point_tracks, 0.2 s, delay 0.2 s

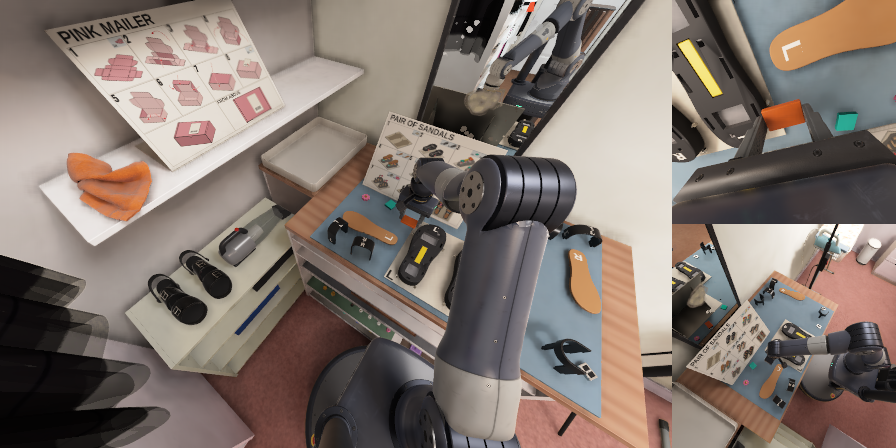R 262 -16 790, 4 57 82, -80 -47 37, 53. Base. Camera 707, 0 -59 -81
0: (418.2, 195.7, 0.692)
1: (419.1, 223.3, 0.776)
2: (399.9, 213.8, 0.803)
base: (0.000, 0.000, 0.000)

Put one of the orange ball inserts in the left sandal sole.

0: (441.8, 210.3, 0.660)
1: (440.4, 235.9, 0.747)
2: (422.1, 227.4, 0.771)
